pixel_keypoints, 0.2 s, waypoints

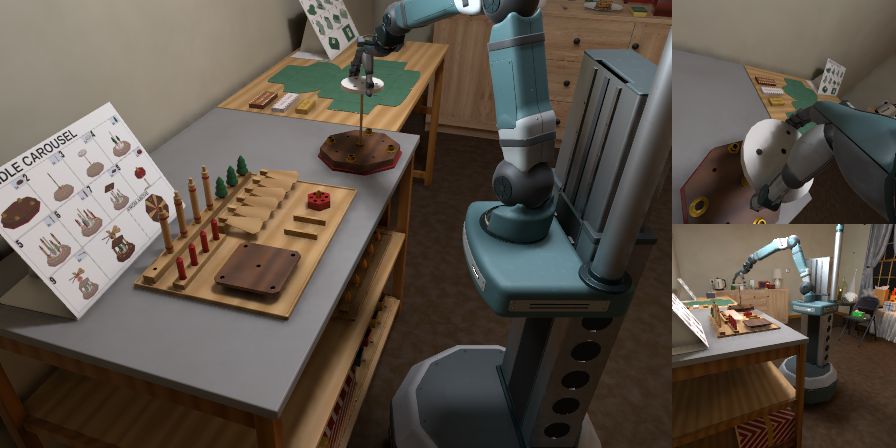R 67 -383 1473, -17 81 56, -30 -58 76, 96, tips 15 -17 120, 21 109 122, 4 110 123. Base. Camera 1486, -1 -83 -56

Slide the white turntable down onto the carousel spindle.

R531226502531304501516280502t500504501i499491503m500496501 B500500500
